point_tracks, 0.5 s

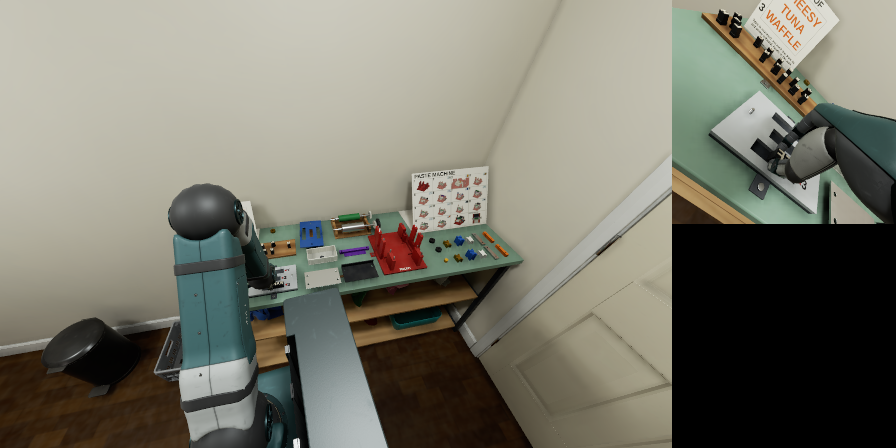R -257 239 884, 1 75 66, -19 -65 74, 5, tips 15 33 124, 15 61 125, 7 44 70. Base. Head -105 41. Camera 797, 0 -75 -66
0: (263.1, 264.4, 0.805)
1: (269.8, 286.2, 0.875)
2: (270.0, 280.8, 0.893)
3: (0.015, 0.033, 0.124)
4: (0.015, 0.061, 0.125)
5: (0.007, 0.044, 0.070)
base: (0.000, 0.000, 0.000)
head: (-1.834, 0.721)

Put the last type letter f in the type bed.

0: (263.2, 264.4, 0.805)
1: (269.8, 286.6, 0.874)
2: (270.0, 280.4, 0.895)
3: (0.015, 0.030, 0.124)
4: (0.015, 0.062, 0.125)
5: (0.006, 0.044, 0.073)
